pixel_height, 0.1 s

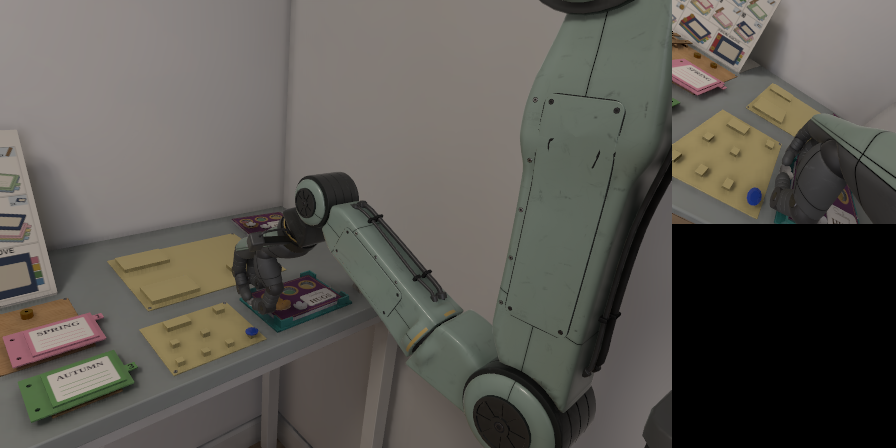R -107 431 691, -9 100 -3, -61 -3 80, 5, tips 22 38 129, 24 71 131, 8 52 83, -13 49 73. Base. Camera 461, 3 37 93, 100 -8 0

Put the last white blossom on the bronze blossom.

R270299030499500501495t500503499i500498499m500500500r500500501 B500500500
